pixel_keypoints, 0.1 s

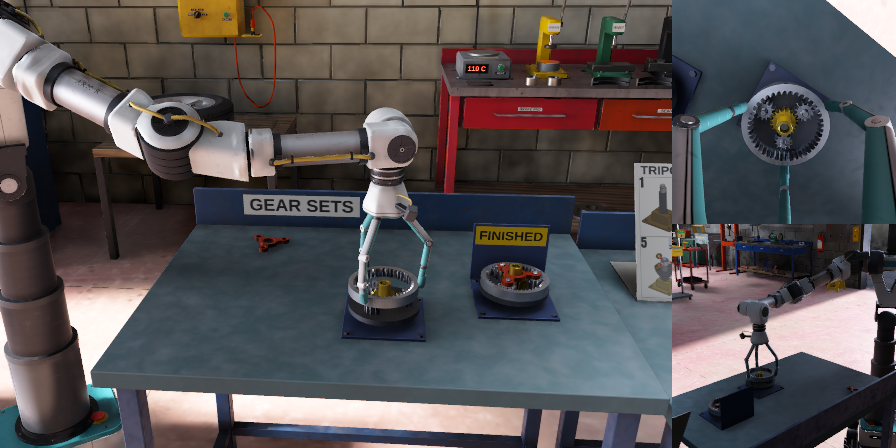R 93 110 1226, 1 92 39, -100 -1 5, 126, tips 0 -67 199, 61 37 199, -60 36 200. Base. Camera 660, -1 -92 -39

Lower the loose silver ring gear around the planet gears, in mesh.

R549497500582585500513583499t500526499i462480499m538479498 B500500500
